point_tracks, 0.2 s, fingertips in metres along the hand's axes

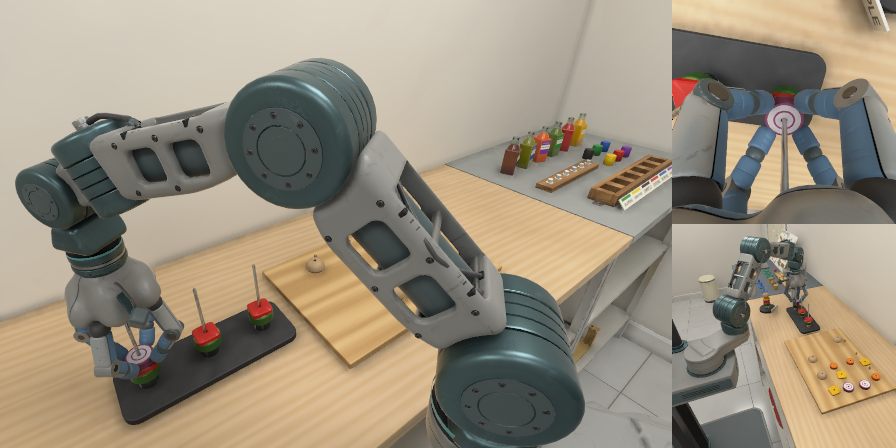R -284 184 546, 1 86 52, -100 1 0, 33, tips 0 -26 156, 26 0 156, 0 26 156, -26 0 156. Base. Camera 516, -1 -86 -52
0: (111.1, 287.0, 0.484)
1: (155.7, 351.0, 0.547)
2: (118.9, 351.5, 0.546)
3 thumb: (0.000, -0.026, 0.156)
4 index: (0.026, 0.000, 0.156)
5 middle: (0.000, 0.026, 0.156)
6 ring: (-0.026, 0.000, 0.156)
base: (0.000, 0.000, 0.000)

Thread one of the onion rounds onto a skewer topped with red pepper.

0: (112.4, 287.8, 0.485)
1: (157.3, 351.6, 0.548)
2: (119.1, 352.0, 0.547)
3 thumb: (0.000, -0.028, 0.156)
4 index: (0.029, 0.000, 0.156)
5 middle: (0.000, 0.028, 0.156)
6 ring: (-0.028, 0.000, 0.156)
